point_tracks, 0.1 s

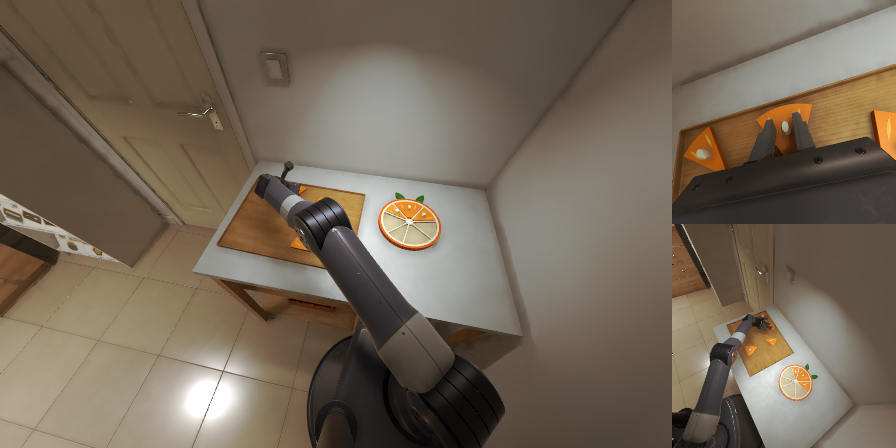R -175 -149 929, 18 -15 97, 97 19 -15, 26. Base. Camera 699, 0 -58 -81
0: (280.7, 186.8, 0.812)
1: (287.5, 186.1, 0.932)
2: (298.0, 188.0, 0.925)
base: (0.000, 0.000, 0.000)

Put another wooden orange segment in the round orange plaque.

0: (280.9, 187.0, 0.813)
1: (290.6, 186.8, 0.931)
2: (295.1, 187.6, 0.928)
